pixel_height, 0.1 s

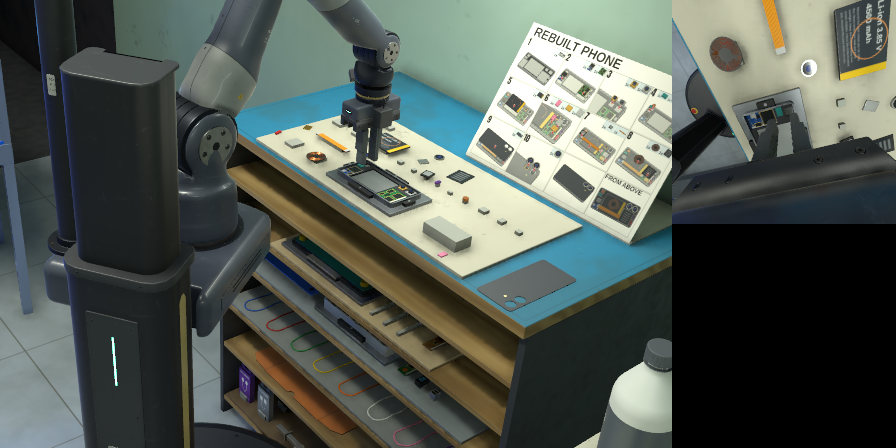R 108 831 1675, 0 100 0, 78 0 63, 20. Base. Camera 879, 3 51 86, 100 -6 0

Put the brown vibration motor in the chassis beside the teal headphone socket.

R383155058500491500500 B500500500
